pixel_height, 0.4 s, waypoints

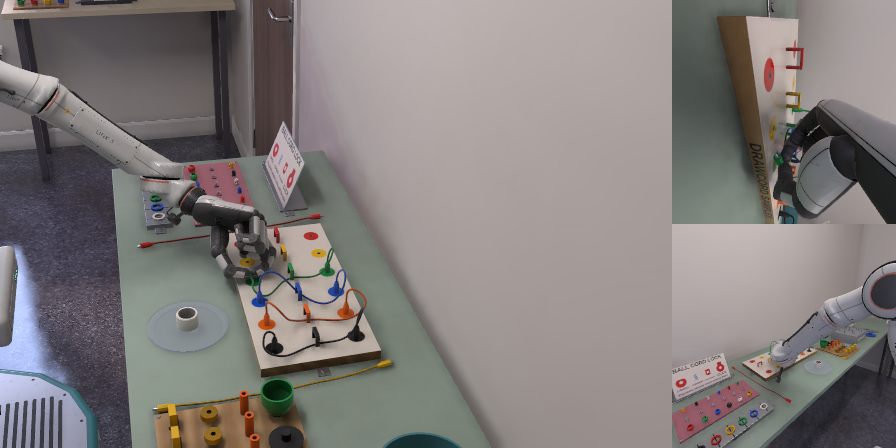R -136 968 1320, 31 58 -75, 94 -6 34, 0, tips 21 55 155, 27 76 156, 9 64 89, -14 61 80, -31 59 72. Base. Camera 1002, 2 53 85, 100 -4 0

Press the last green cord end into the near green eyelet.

R251279028499500500501t507526484i504476483m500500500r500500500l501500500 B500500500
